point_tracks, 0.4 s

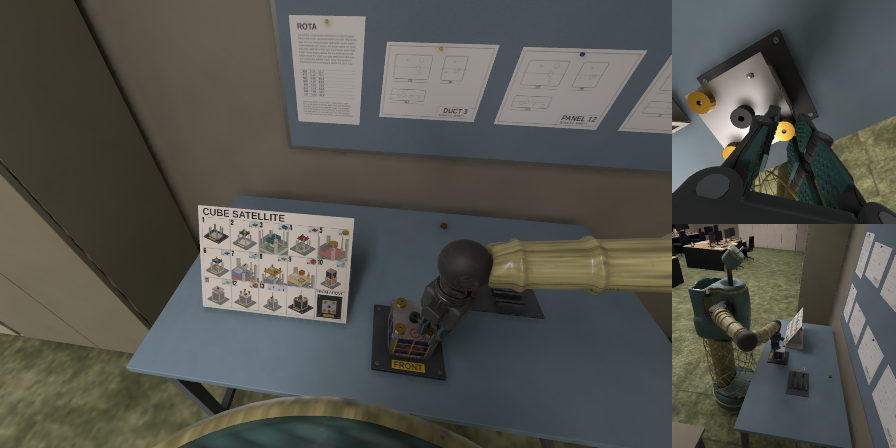R 218 238 638, 0 73 68, 62 54 -57, 20. Base. Camera 748, 0 -73 -68
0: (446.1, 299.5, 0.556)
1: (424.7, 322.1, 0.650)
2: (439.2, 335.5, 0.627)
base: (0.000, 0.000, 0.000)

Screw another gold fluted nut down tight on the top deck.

0: (445.8, 299.6, 0.557)
1: (428.3, 322.5, 0.649)
2: (435.0, 335.1, 0.628)
